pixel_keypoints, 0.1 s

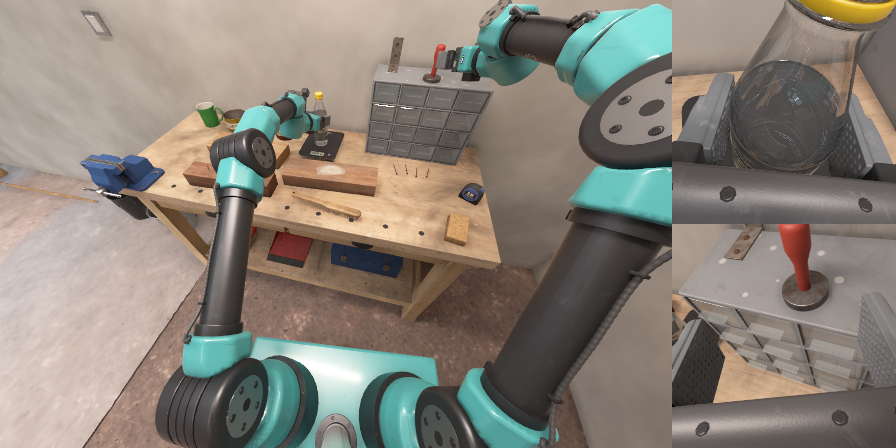R 346 -468 637, -21 -57 79, 98 -15 16, 94. L -65 -451 954, 51 -48 71, 85 42 -32, 63. Camera 1494, 0 -61 -79

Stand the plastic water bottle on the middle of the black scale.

R651253500 L467348500495346494473336505
